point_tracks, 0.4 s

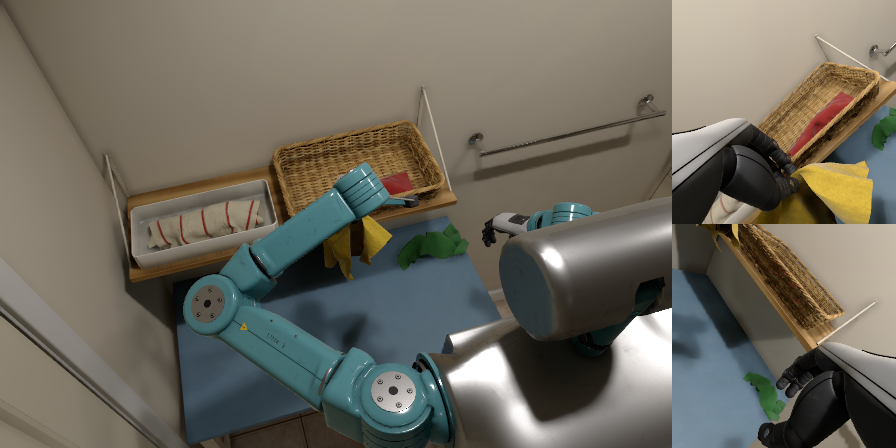R 373 58 1152, 3 61 79, -57 -64 52, 44, tips 15 17 124, 21 76 125, 4 77 125. L 33 -14 989, 3 61 79, 25 76 -60, 0, tips 16 -42 122, 22 -57 124, 3 -56 124. Base. Camera 1386, -3 -61 -79
0: (511.8, 216.0, 1.057)
1: (509.3, 258.2, 1.135)
2: (488.7, 239.4, 1.168)
3: (0.015, 0.017, 0.124)
4: (0.021, 0.076, 0.125)
5: (0.004, 0.077, 0.125)
10: (351.5, 173.8, 0.894)
11: (353.4, 219.7, 0.983)
12: (350.6, 212.0, 0.995)
13: (0.016, -0.042, 0.122)
14: (0.022, -0.057, 0.124)
15: (0.003, -0.056, 0.124)
base: (0.000, 0.000, 0.000)

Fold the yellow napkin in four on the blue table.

0: (511.8, 216.1, 1.057)
1: (509.3, 258.4, 1.135)
2: (488.6, 239.6, 1.168)
4: (0.021, 0.077, 0.125)
10: (352.7, 176.5, 0.895)
11: (354.5, 222.4, 0.984)
12: (351.7, 214.7, 0.996)
13: (0.020, -0.072, 0.105)
14: (0.019, -0.035, 0.114)
15: (0.005, -0.046, 0.119)
